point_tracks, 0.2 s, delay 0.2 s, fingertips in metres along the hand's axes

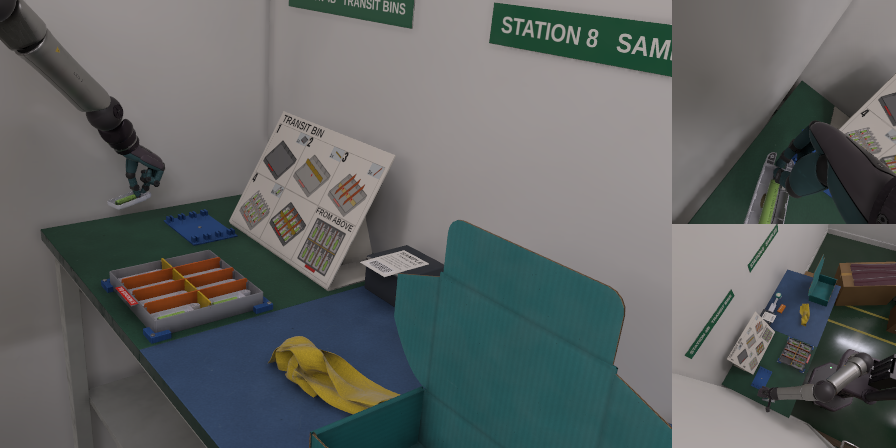R -465 -77 1698, -19 90 40, 73 -14 67, 0, tips 15 37 124, 17 50 125, 6 45 64, -10 41 58, -22 41 52. Base. Camera 651, 5 -93 -37
0: (144.9, 143.7, 1.651)
1: (137.0, 191.4, 1.691)
2: (144.6, 190.5, 1.705)
3 thumb: (0.015, 0.037, 0.124)
4 index: (0.017, 0.050, 0.125)
5 middle: (0.006, 0.045, 0.064)
6 ring: (-0.010, 0.041, 0.058)
7 little: (-0.022, 0.041, 0.052)
base: (0.000, 0.000, 0.000)

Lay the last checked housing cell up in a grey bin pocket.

0: (150.1, 141.9, 1.621)
1: (142.0, 190.4, 1.662)
2: (149.8, 189.5, 1.676)
3 thumb: (0.016, 0.042, 0.122)
4 index: (0.018, 0.045, 0.123)
6 ring: (-0.011, 0.042, 0.057)
7 little: (-0.021, 0.041, 0.052)
